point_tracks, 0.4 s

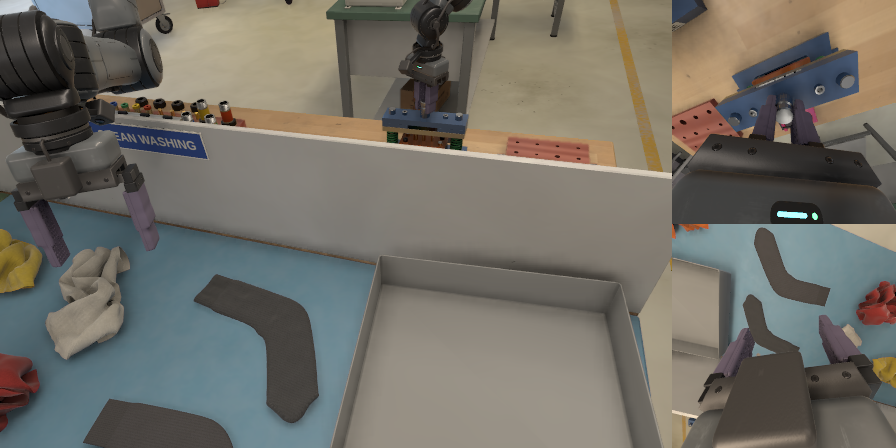R -267 23 526, 13 88 46, -98 18 -6, 94. L 224 -297 1142, 9 74 66, -61 -49 63, 24. Base. Camera 727, -9 -74 -66
0: (60.7, 143.6, 0.470)
1: (153.0, 234.5, 0.529)
2: (52.8, 252.2, 0.522)
10: (426.3, 57.4, 1.062)
11: (418.1, 101.7, 1.156)
12: (430.9, 107.4, 1.128)
base: (0.000, 0.000, 0.000)

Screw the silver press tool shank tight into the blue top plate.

10: (426.3, 57.5, 1.062)
11: (415.9, 100.8, 1.161)
12: (433.0, 108.5, 1.123)
